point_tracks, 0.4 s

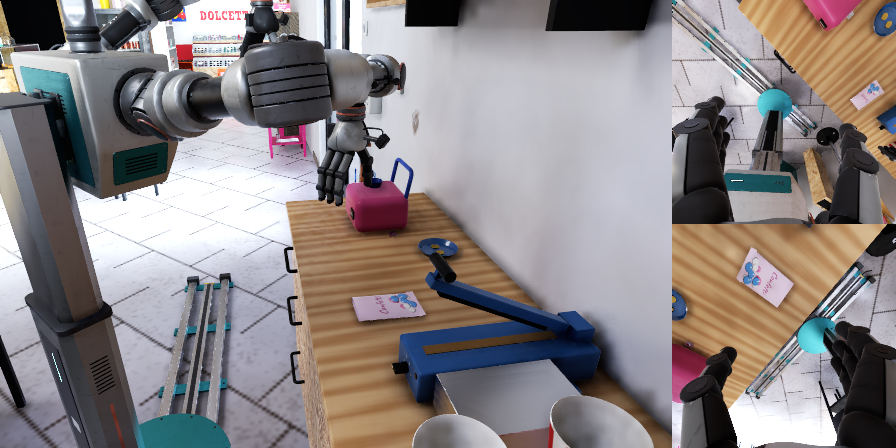R 30 -79 966, 0 91 41, -63 32 -70, 113, tips 0 -66 145, 23 65 146, 0 65 146, -23 65 146. L -191 -430 1220, 1 91 41, 76 26 -59, 126, tips 0 76 145, 23 -74 147, 0 -74 147, -23 -74 147. Base. Camera 1536, 0 -91 -41
0: (349.6, 131.2, 0.916)
1: (366.8, 178.7, 1.013)
2: (329.0, 194.9, 0.919)
3: (0.000, -0.066, 0.145)
4: (0.023, 0.065, 0.146)
5: (0.000, 0.065, 0.146)
6: (-0.023, 0.065, 0.146)
10: (261.7, 17.1, 1.170)
11: (283.5, 67.0, 1.177)
12: (247.5, 64.1, 1.263)
13: (0.000, 0.076, 0.145)
14: (0.023, -0.074, 0.147)
15: (0.000, -0.074, 0.147)
16: (-0.023, -0.074, 0.147)
base: (0.000, 0.000, 0.000)

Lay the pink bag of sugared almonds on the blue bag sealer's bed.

0: (369.1, 164.1, 0.943)
1: (376.0, 205.6, 1.049)
2: (357.9, 228.1, 0.936)
3: (0.000, -0.067, 0.145)
4: (0.023, 0.066, 0.147)
5: (0.000, 0.066, 0.147)
6: (-0.023, 0.066, 0.147)
10: (261.6, 17.1, 1.170)
11: (283.4, 67.0, 1.177)
12: (247.4, 64.1, 1.263)
